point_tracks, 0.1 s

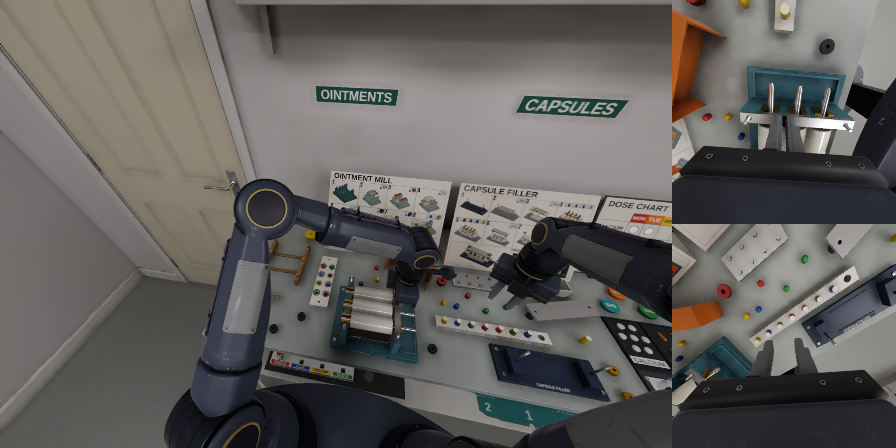R 413 186 575, 0 72 69, 76 45 -47, 30. L 172 211 635, 0 72 69, -18 68 -71, 5. Base. Camera 707, 0 -72 -69
0: (528.7, 269.6, 0.493)
1: (490.1, 292.0, 0.587)
2: (512.1, 303.9, 0.564)
10: (407.0, 274.9, 0.552)
11: (397.6, 303.9, 0.626)
12: (397.5, 295.5, 0.643)
base: (0.000, 0.000, 0.000)

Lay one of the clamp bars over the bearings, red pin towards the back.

0: (528.6, 269.6, 0.492)
1: (490.1, 292.0, 0.587)
2: (512.0, 303.9, 0.564)
10: (407.0, 275.1, 0.552)
11: (397.6, 306.7, 0.620)
12: (397.4, 293.2, 0.649)
